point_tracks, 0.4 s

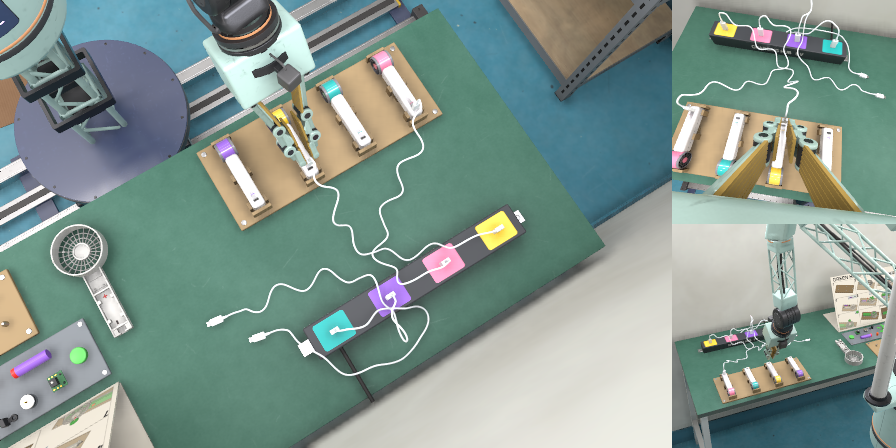R -55 -126 960, 24 53 81, -84 54 -10, 11. Base. Camera 1024, 1 -20 -98
0: (278.1, 95.7, 0.862)
1: (309.5, 142.0, 0.961)
2: (293.7, 151.8, 0.958)
base: (0.000, 0.000, 0.000)

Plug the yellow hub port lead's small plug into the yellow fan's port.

0: (280.1, 97.3, 0.886)
1: (307.1, 146.9, 0.981)
2: (296.9, 152.8, 0.979)
